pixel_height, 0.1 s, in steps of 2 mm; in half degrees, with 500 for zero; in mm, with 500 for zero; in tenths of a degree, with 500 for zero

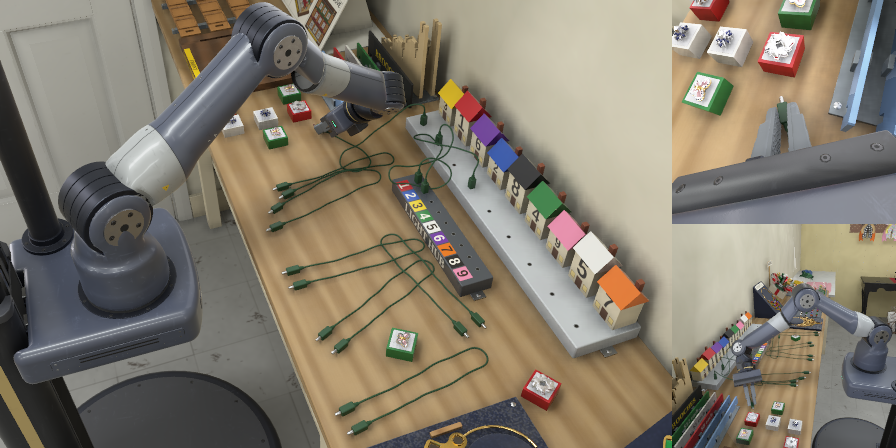R -30 983 1318, -56 69 45, 63 0 78, 11. Base. Camera 1848, 0 70 72, 100 0 0

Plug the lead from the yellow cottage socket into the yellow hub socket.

R322121439500500499489 B500500500
